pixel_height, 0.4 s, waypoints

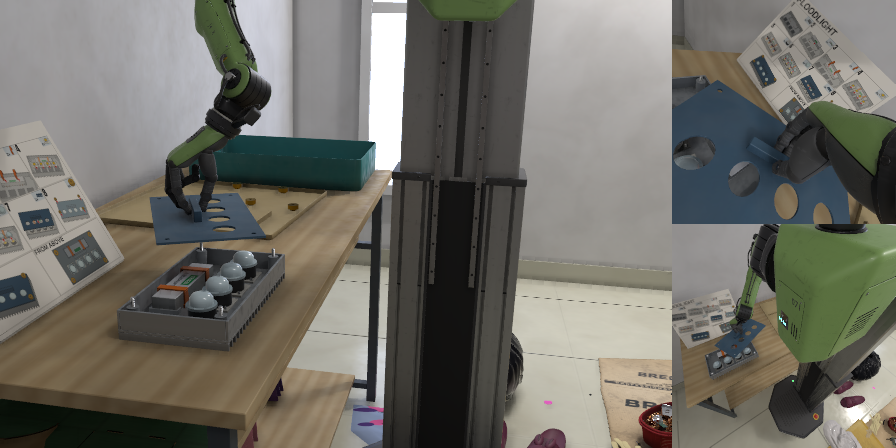R -243 321 1186, 3 100 1, -97 3 -26, 8, tips 15 33 124, 25 57 125, 7 57 125, -10 38 58. Base. Camera 461, 0 28 96, 100 -2 0

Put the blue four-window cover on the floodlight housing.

R193203142500500500492t503525490i497487494m499488494r500500500 B500500572
